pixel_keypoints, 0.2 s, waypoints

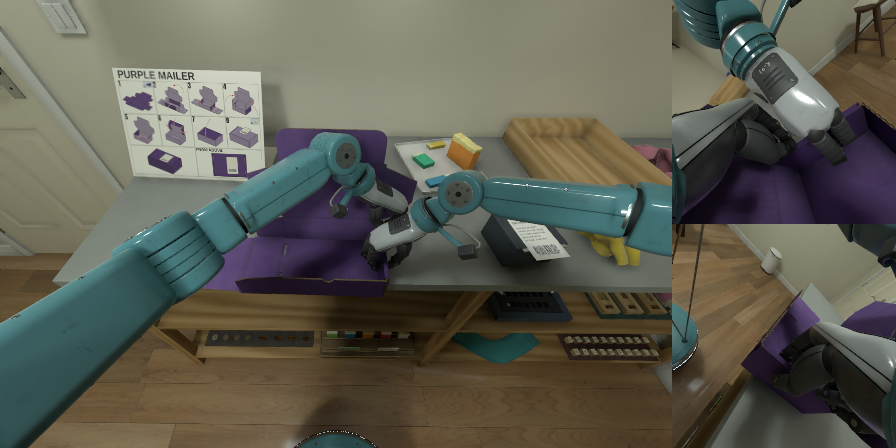R 101 85 578, 0 66 75, -100 -2 1, 12, tips 14 34 124, 21 61 125, 4 61 125. L 103 15 597, 0 65 76, -100 6 -5, 0, tips 13 -46 123, 21 -49 125, 3 -46 122. Base. Head 0 49. Camera 1347, 0 -66 -75

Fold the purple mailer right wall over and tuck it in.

R561479433557541444544540444t501503499i500497499m500498500 L553454515540513512548512512t507467481i497524486m502506497 B500500500
